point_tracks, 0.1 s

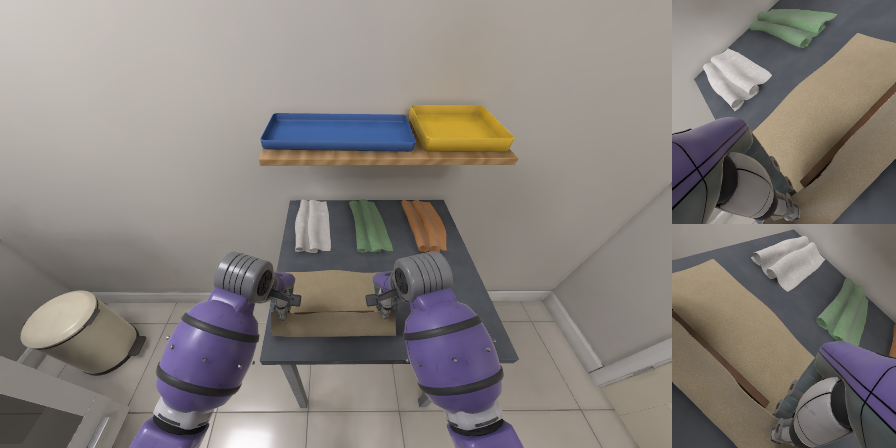R 110 201 592, 5 86 50, -19 -49 85, 0, tips 14 43 125, 21 52 126, 4 51 126, -12 47 121. L -118 202 592, -5 86 50, -18 49 -86, 0, tips 15 -41 126, 20 -52 126, 4 -49 127, -13 -47 122. Base. Head 0 45. Camera 631, 0 -71 -70
0: (385.5, 270.3, 0.532)
1: (384.5, 314.2, 0.584)
2: (381.5, 307.4, 0.601)
3: (0.014, 0.043, 0.125)
4: (0.021, 0.052, 0.126)
5: (0.004, 0.051, 0.126)
6: (-0.012, 0.047, 0.121)
10: (280.0, 270.8, 0.532)
11: (281.7, 314.7, 0.583)
12: (284.7, 307.9, 0.601)
13: (0.015, -0.041, 0.126)
14: (0.020, -0.052, 0.126)
15: (0.004, -0.049, 0.127)
16: (-0.013, -0.047, 0.122)
base: (0.000, 0.000, 0.000)
head: (-0.001, 0.780)

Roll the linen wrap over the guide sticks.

0: (385.1, 269.6, 0.535)
1: (384.4, 313.8, 0.585)
2: (381.4, 307.1, 0.602)
3: (0.017, 0.059, 0.119)
4: (0.020, 0.041, 0.122)
5: (0.004, 0.046, 0.123)
10: (280.3, 270.0, 0.535)
11: (281.8, 314.3, 0.585)
12: (284.9, 307.6, 0.602)
13: (0.016, -0.061, 0.118)
14: (0.019, -0.039, 0.121)
15: (0.004, -0.043, 0.123)
